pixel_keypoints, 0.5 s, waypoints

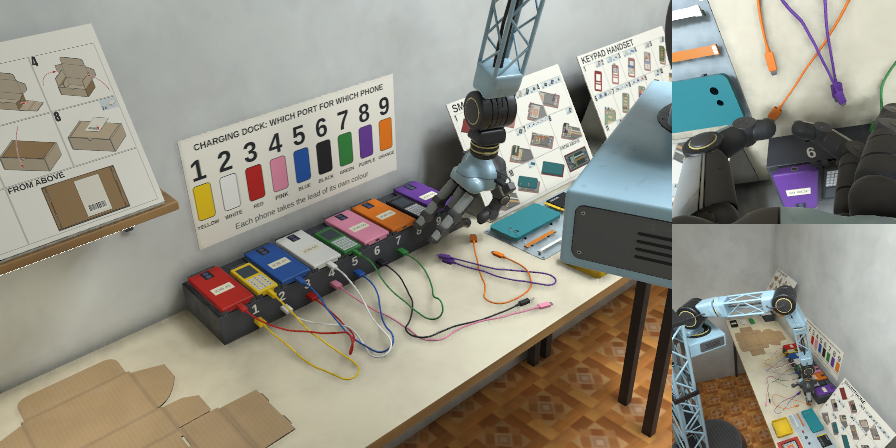R 309 -2 1536, -1 84 55, -90 23 -36, 19, tips 0 -22 158, 30 123 158, 0 20 160, -30 125 157. Base. Camera 822, -8 -87 -48

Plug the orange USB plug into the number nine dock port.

R644462516642526515631531517t500500500i500502499m500500500r500500500 B500500500
